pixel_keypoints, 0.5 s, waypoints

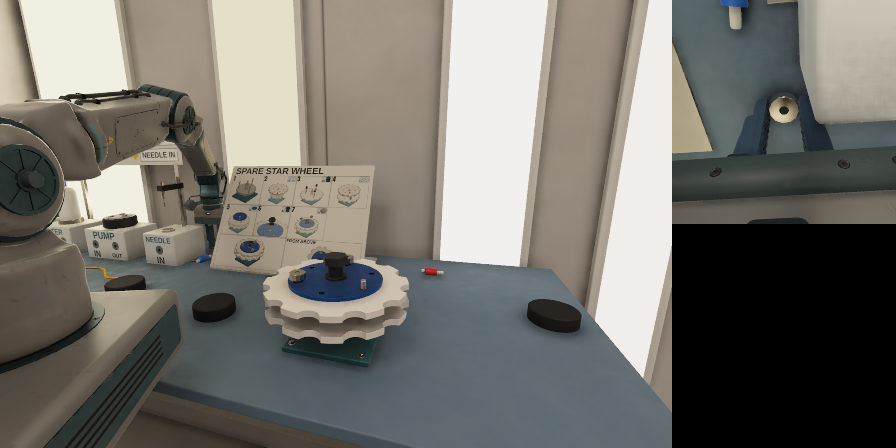R -376 67 1043, 3 97 23, -95 -4 30, 26. Base. Camera 1172, -2 -97 -23

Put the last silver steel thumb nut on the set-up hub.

R374376439381438444375437437 B500500500
